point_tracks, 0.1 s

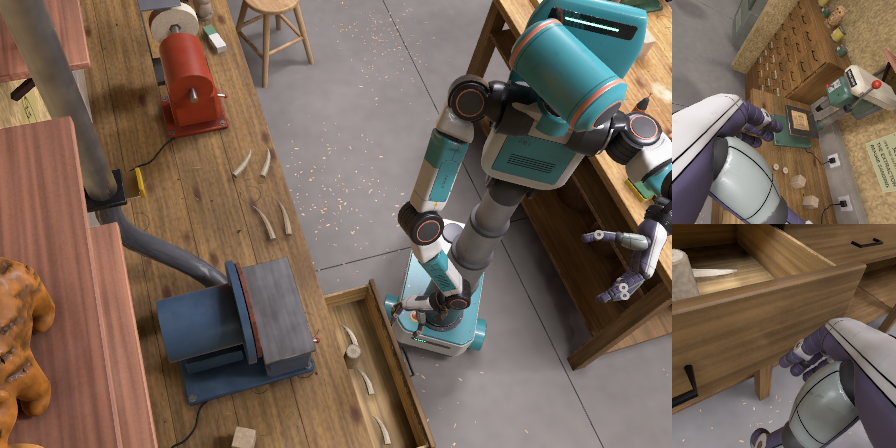R 211 318 1989, -27 81 51, -84 -46 29, 66, tips 15 7 122, 21 88 123, 4 88 123, -12 88 120, -27 89 104. L 478 81 1171, -96 22 16, -21 -97 9, 93, tips 15 10 122, 21 -103 119, 4 -105 123, -13 -106 119, -28 -101 98. Camera 1897, 8 -50 -87
0: (415.9, 296.1, 1.928)
1: (415.1, 332.4, 1.977)
2: (390.9, 318.3, 2.001)
3: (0.015, 0.007, 0.122)
4: (0.021, 0.088, 0.123)
5: (0.004, 0.088, 0.123)
6: (-0.012, 0.088, 0.120)
7: (-0.027, 0.089, 0.104)
10: (664.3, 253.6, 1.152)
11: (588.3, 237.3, 1.176)
12: (603.2, 297.8, 1.166)
13: (0.015, 0.010, 0.122)
14: (0.021, -0.103, 0.119)
15: (0.004, -0.105, 0.123)
16: (-0.013, -0.106, 0.119)
17: (-0.028, -0.101, 0.098)

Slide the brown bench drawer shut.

0: (412.6, 297.1, 1.925)
1: (411.8, 333.4, 1.974)
2: (387.6, 319.2, 1.999)
6: (-0.013, 0.088, 0.119)
7: (-0.027, 0.089, 0.105)
10: (664.1, 253.6, 1.152)
11: (588.1, 237.3, 1.176)
12: (603.0, 297.8, 1.166)
